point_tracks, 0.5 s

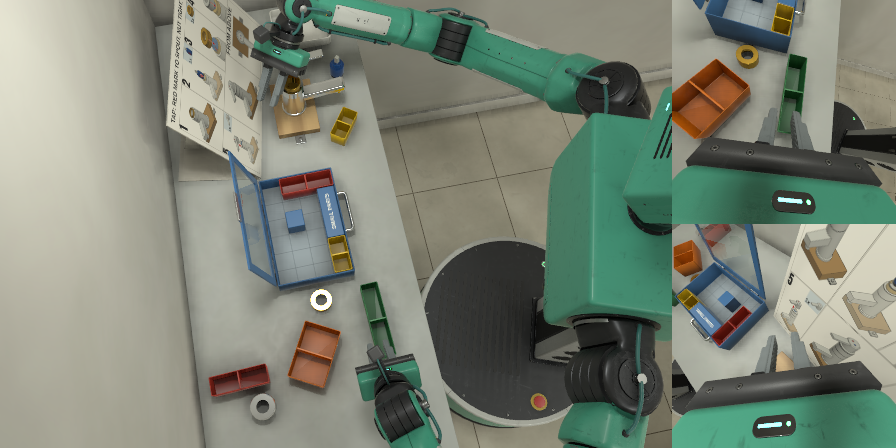R -147 -273 1310, -33 82 46, -89 -44 16, 21. L 85 247 1200, -12 -36 93, 97 -23 3, 21. Base. Camera 1296, 0 -33 -94
0: (282.9, 43.4, 1.254)
1: (275.3, 100.6, 1.307)
2: (258.9, 92.9, 1.313)
10: (390.0, 384.4, 1.089)
11: (387.8, 345.3, 1.201)
12: (367.8, 350.3, 1.200)
base: (0.000, 0.000, 0.000)

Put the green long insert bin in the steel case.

0: (282.8, 43.4, 1.255)
1: (275.2, 100.6, 1.307)
2: (258.8, 92.9, 1.314)
10: (381.9, 364.4, 1.127)
11: (380.6, 327.9, 1.239)
12: (361.2, 332.7, 1.238)
base: (0.000, 0.000, -0.001)
